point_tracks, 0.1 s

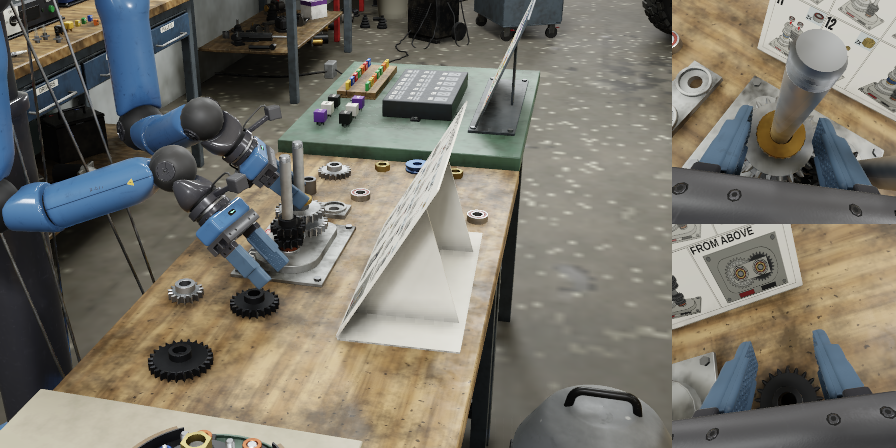R -106 73 1384, 69 72 2, -39 40 -83, 54. L -70 -58 1596, 74 56 37, 13 42 -90, 58. Base. Camera 734, -2 -90 -43
0: (216.9, 214.5, 1.381)
1: (279.1, 258.9, 1.415)
2: (258.0, 279.4, 1.353)
10: (246.7, 153.0, 1.552)
11: (299.1, 200.1, 1.561)
12: (295.3, 183.5, 1.631)
base: (0.000, 0.000, 0.000)

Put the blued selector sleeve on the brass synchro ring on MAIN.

0: (217.0, 214.5, 1.381)
1: (279.1, 258.9, 1.415)
2: (258.1, 279.4, 1.354)
10: (245.7, 151.8, 1.552)
11: (298.0, 199.1, 1.561)
12: (294.4, 182.6, 1.631)
